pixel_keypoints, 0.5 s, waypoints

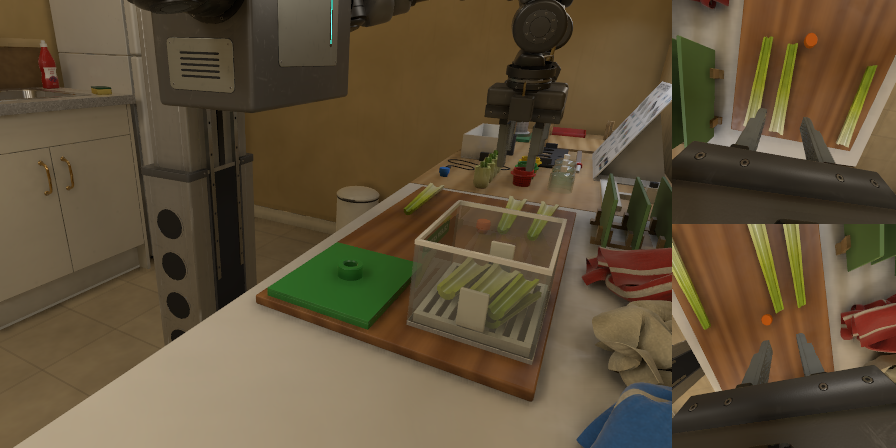R 300 -105 749, 3 89 46, 87 21 -45, 35. L 370 -153 884, -10 97 23, -87 -20 46, 48. Base. Camera 318, 3 -93 -35

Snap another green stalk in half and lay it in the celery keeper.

R680375612654464602685472607 L693354597666434592699442597 B500500500
